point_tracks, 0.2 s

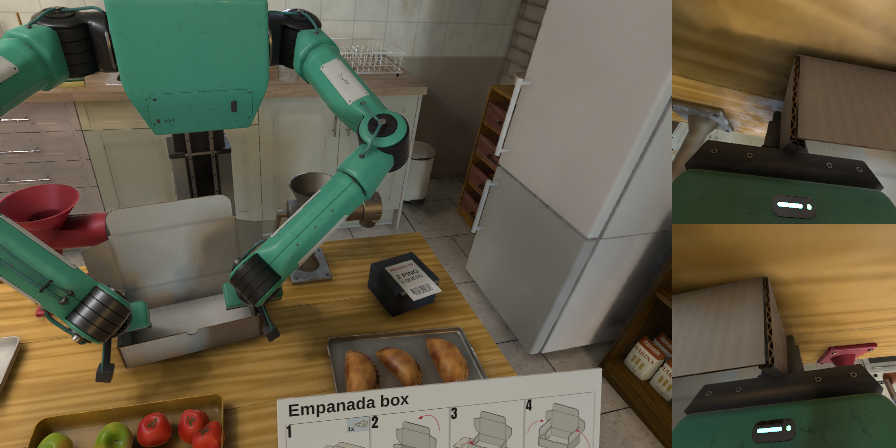R -424 206 875, -24 31 92, -94 16 -30, 9. L -188 167 948, -23 33 92, -95 15 -29, 10. Base. Camera 717, 7 -82 -57
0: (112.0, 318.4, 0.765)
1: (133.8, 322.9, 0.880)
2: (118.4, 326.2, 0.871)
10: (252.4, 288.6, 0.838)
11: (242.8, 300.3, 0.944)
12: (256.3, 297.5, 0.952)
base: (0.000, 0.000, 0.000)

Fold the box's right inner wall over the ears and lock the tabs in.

0: (102.1, 325.9, 0.763)
1: (121.3, 328.2, 0.877)
2: (110.5, 330.3, 0.871)
10: (258.4, 289.8, 0.839)
11: (253.3, 299.1, 0.949)
12: (262.8, 296.8, 0.954)
